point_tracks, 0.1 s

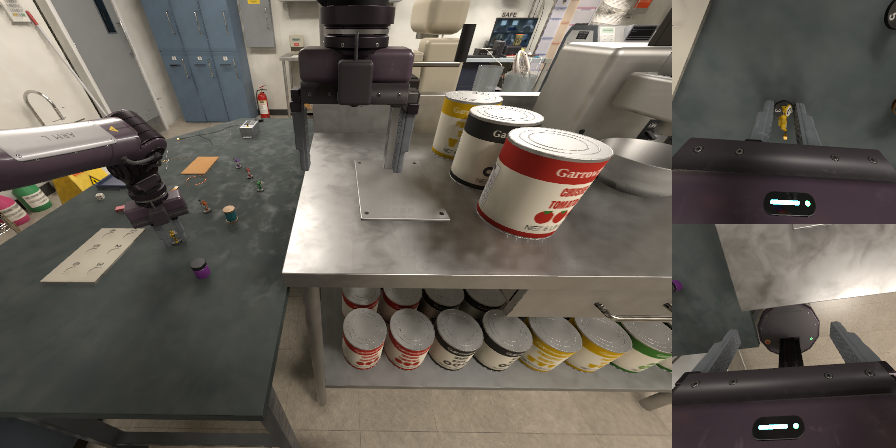R 20 -84 321, 0 78 63, 100 3 -4, 110. L -413 38 627, 0 78 63, 84 -34 41, 25. Base. Camera 440, 0 -77 -63
0: (354.8, 47.5, 0.246)
1: (301.1, 158.5, 0.324)
2: (400.0, 160.6, 0.319)
10: (152.1, 198.6, 0.551)
11: (183.8, 234.7, 0.636)
12: (164.4, 241.0, 0.618)
base: (0.000, 0.000, 0.000)

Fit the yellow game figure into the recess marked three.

0: (354.9, 47.5, 0.246)
1: (301.2, 158.5, 0.324)
2: (400.0, 160.7, 0.319)
10: (152.8, 198.5, 0.552)
11: (183.3, 234.9, 0.636)
12: (165.2, 240.7, 0.619)
